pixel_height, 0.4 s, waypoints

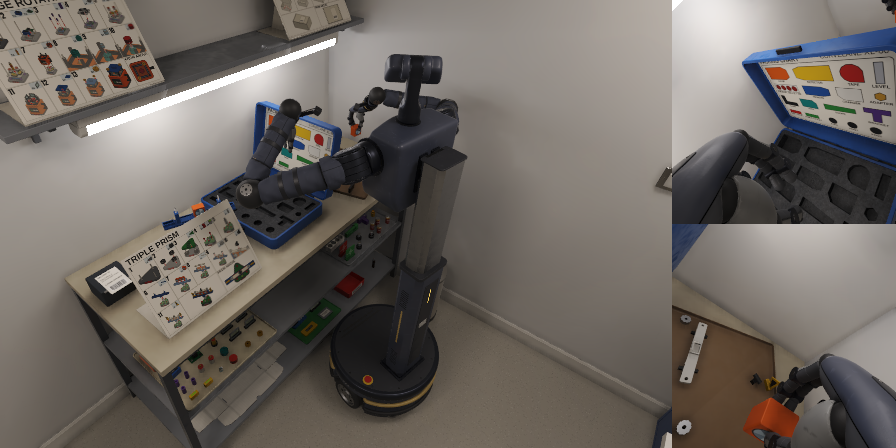R 115 918 1830, 1 100 10, -65 -7 76, 25, tips 15 26 124, 24 66 125, 6 66 125, -10 42 56, -22 42 51. L -160 804 1423, 0 100 -1, 36 -1 -93, 21, tips 15 -29 125, 24 -65 125, 7 -65 125, -10 -41 66, -21 -39 60. Base. Camera 1192, 1 64 77, 100 -2 0

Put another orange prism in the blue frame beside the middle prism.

R343108370510487500485t503528490i498485495m500488495r500500500l501499501 L288146388500500500501t500500500i500500500m500500500l499500499 B500500500
